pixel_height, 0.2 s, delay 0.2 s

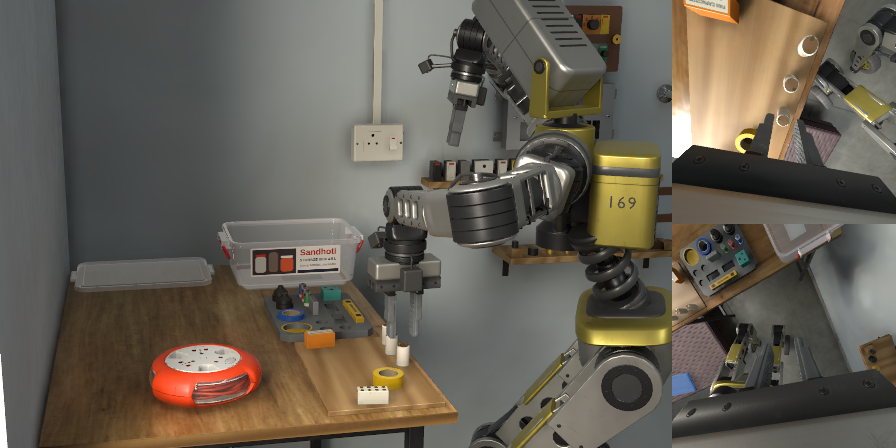R 241 272 1941, -17 99 0, 2 1 100, 30. L 114 525 1503, 0 100 1, 96 0 27, 28. Base. Camera 594, 0 23 97, 100 -1 0

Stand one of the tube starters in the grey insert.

R452138323500500500500 L403332064499500500500 B500500500
